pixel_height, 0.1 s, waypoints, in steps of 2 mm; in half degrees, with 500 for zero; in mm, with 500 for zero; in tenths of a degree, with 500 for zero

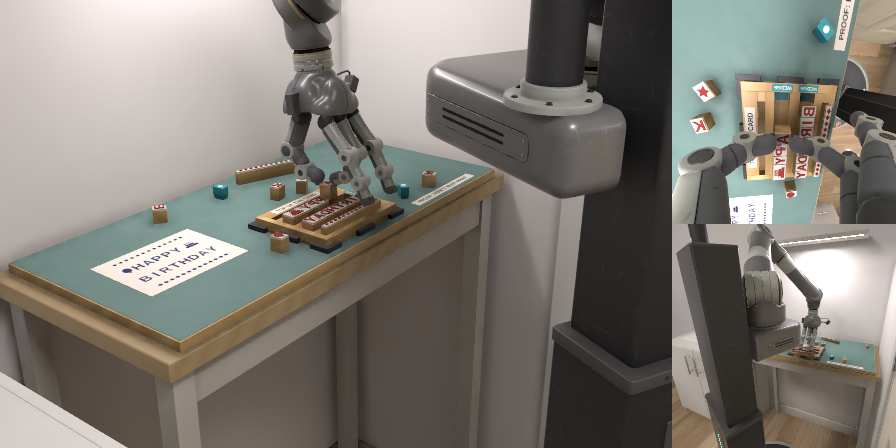R -19 456 1243, 10 99 -8, 78 -13 -61, 14, tips 0 -21 158, 30 95 177, 0 16 160, -30 96 176. Base. Camera 1387, -1 39 92, 100 1 0

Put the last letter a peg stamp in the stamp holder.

R327187461500500499486t500505497i500500499m500493496r500499500 B500500500
